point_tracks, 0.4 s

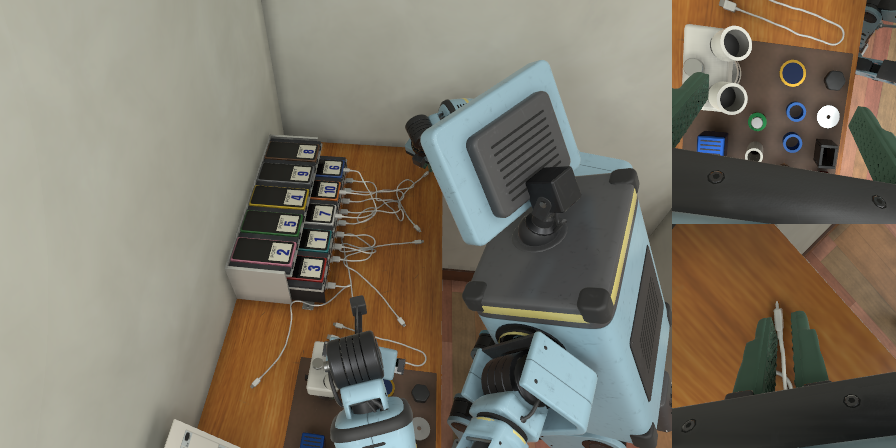R 290 -182 1496, 27 35 90, 77 48 -42, 13. L 56 246 882, 14 25 96, 97 16 -18, 110. Base. Camera 1125, -5 -62 -78
0: (423.2, 146.4, 1.389)
1: (422.8, 162.9, 1.503)
2: (431.8, 167.4, 1.489)
10: (359.7, 357.2, 0.767)
11: (400.2, 363.6, 0.871)
12: (331.5, 348.6, 0.894)
base: (0.000, 0.000, 0.000)

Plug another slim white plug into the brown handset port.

0: (414.2, 156.1, 1.398)
1: (417.7, 172.8, 1.508)
2: (422.7, 175.9, 1.499)
10: (359.4, 357.3, 0.768)
11: (399.9, 363.6, 0.871)
12: (331.3, 348.7, 0.894)
base: (0.000, 0.000, 0.001)
